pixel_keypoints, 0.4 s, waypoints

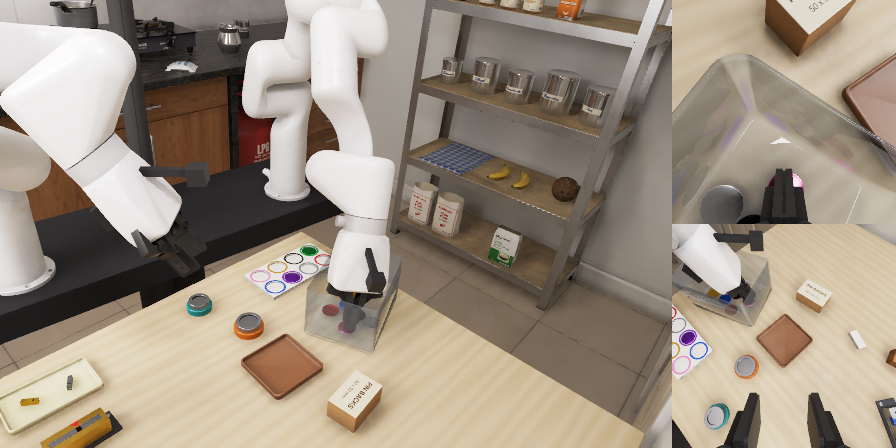R -212 37 702, 52 72 46, 2 53 -85, 37. L 28 162 899, -14 99 9, -95 -11 -28, 0. Camera 1399, 7 -85 -52

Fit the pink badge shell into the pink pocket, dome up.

R287442500 L523530495509628497523628499
